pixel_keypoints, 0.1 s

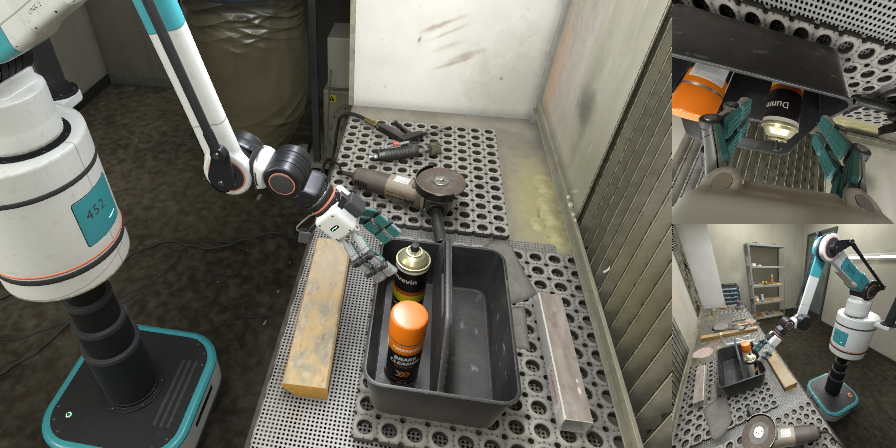R 98 56 958, 72 59 35, 17 -65 74, 96. Camera 866, 0 -75 -66

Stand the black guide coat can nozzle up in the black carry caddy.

R498459470535553478542491480
